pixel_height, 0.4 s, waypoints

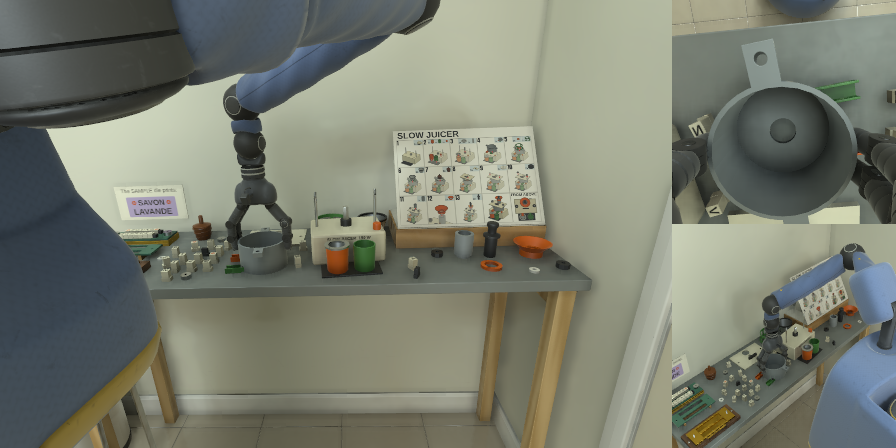R -216 359 899, 0 100 0, -98 0 18, 119, tips 0 -74 177, 15 69 178, -15 68 178. Base. Camera 426, -1 33 94, 100 4 0

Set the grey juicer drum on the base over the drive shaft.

R260235084500499501485t500524501i500482501m500481501 B500500500
